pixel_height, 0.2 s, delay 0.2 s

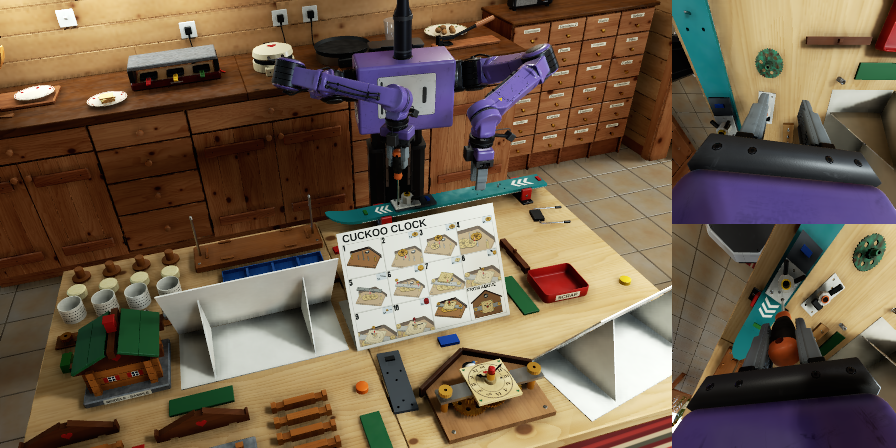R 138 849 1546, 2 100 1, 87 -2 -50, 33. L 363 867 1437, 0 100 1, 7 1 -100, 42. Base. Camera 1078, -4 57 82, 100 6 0

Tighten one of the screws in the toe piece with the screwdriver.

R396162227500628499467 L477180211 B500500500
